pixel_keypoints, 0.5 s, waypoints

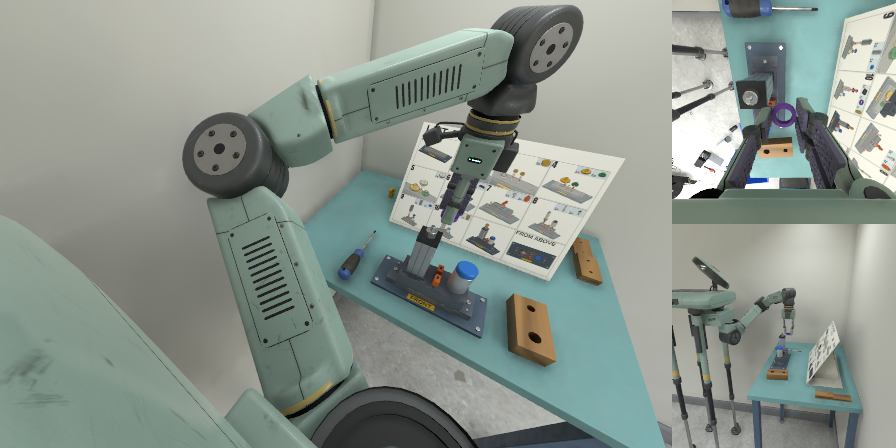R 221 -27 428, 1 73 68, 53 -58 62, 30. Base. Camera 483, 0 -73 -68

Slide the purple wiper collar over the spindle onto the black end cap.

R626391419598490454600481414 B500500500
